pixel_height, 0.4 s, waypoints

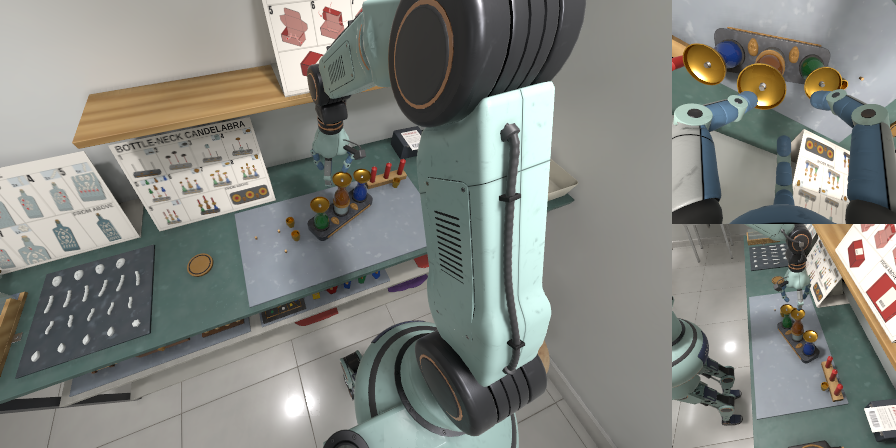R -13 506 505, 0 100 2, -93 0 -36, 62, tips 0 -39 146, 34 20 146, -34 19 146. Base. Head -20 57. Camera 746, 0 84 54, 100 0 0

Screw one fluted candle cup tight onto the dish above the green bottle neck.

R298199162503461500478t500510500i490495500m509494500
